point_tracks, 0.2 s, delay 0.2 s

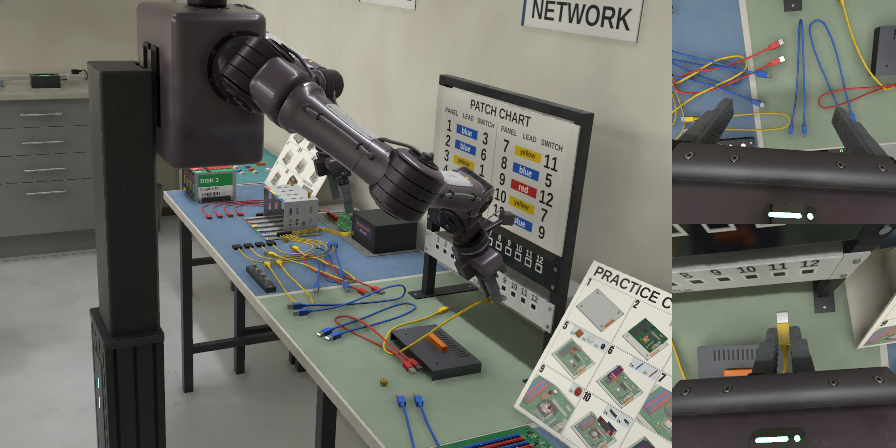R 319 145 1621, 40 79 47, 42 30 -86, 13. L 14 -56 1912, 20 91 37, 26 31 -91, 110. Base. Camera 805, 4 -95 -31
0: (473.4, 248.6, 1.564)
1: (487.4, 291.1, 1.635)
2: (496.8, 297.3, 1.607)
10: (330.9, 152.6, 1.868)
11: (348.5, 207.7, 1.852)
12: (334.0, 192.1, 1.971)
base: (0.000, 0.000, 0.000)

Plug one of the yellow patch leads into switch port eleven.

0: (486.7, 254.3, 1.583)
1: (501.8, 297.2, 1.648)
2: (507.7, 301.0, 1.631)
10: (331.0, 152.7, 1.869)
11: (348.6, 207.7, 1.853)
12: (334.1, 192.2, 1.972)
